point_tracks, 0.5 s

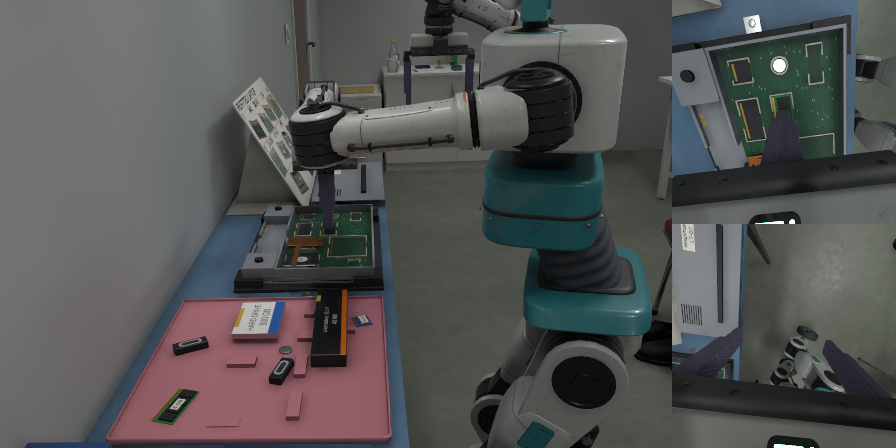R 244 -285 1536, 4 94 35, 100 -3 -5, 128. L -15 -4 1331, 4 93 35, 100 -2 -6, 0. Base. Camera 503, -4 -94 -35
0: (437.6, 52.9, 1.494)
1: (405.9, 105.4, 1.540)
2: (468.0, 103.3, 1.532)
10: (324.8, 165.3, 1.289)
11: (332.4, 220.9, 1.331)
12: (322.8, 221.2, 1.332)
base: (0.000, 0.000, 0.000)

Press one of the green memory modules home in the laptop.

0: (437.4, 53.1, 1.495)
1: (405.7, 105.6, 1.540)
2: (467.8, 103.4, 1.533)
10: (324.7, 164.2, 1.288)
11: (332.4, 219.9, 1.330)
12: (322.7, 220.2, 1.331)
